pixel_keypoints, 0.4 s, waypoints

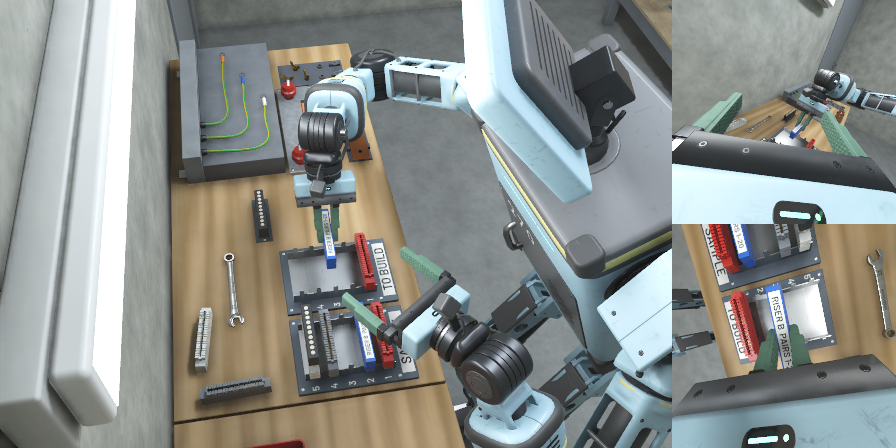R -16 21 1293, 5 89 45, -99 10 -9, 17. L 64 79 971, -69 -52 51, 72 -53 45, 110. Base. Camera 1122, 0 -63 -77

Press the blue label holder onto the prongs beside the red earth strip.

R509453504517536504507538505 L606653500 B500500500
